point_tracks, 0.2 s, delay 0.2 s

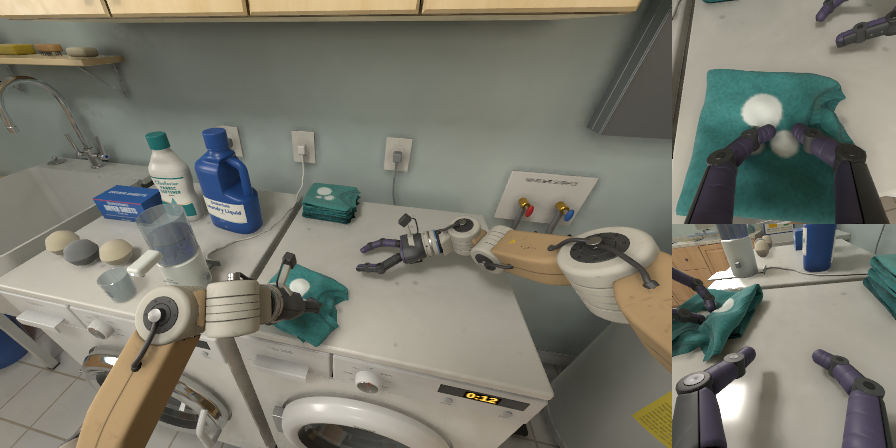R 70 85 669, -90 25 35, 21 -45 87, 60, tips 0 -38 146, 0 38 146. L -70 159 572, 27 21 94, 92 22 -32, 16, tips 0 16 146, 0 -16 147. Base. Head -9 36. Camera 490, 0 -81 -58
0: (411.5, 246.4, 0.627)
1: (361.2, 266.7, 0.634)
2: (365.0, 248.5, 0.704)
3: (0.000, -0.038, 0.146)
4: (0.000, 0.038, 0.146)
10: (274.9, 301.2, 0.459)
11: (309.5, 300.5, 0.566)
12: (294.5, 295.2, 0.578)
13: (0.000, 0.016, 0.146)
14: (0.000, -0.016, 0.147)
base: (0.000, 0.000, 0.000)
head: (-0.151, 0.620)

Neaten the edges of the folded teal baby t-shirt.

0: (411.5, 246.4, 0.627)
1: (361.2, 266.8, 0.634)
2: (365.0, 248.5, 0.704)
4: (0.000, 0.039, 0.146)
10: (275.1, 303.4, 0.462)
11: (309.6, 302.1, 0.569)
12: (294.5, 296.8, 0.581)
13: (0.000, 0.017, 0.146)
base: (0.000, 0.000, 0.001)
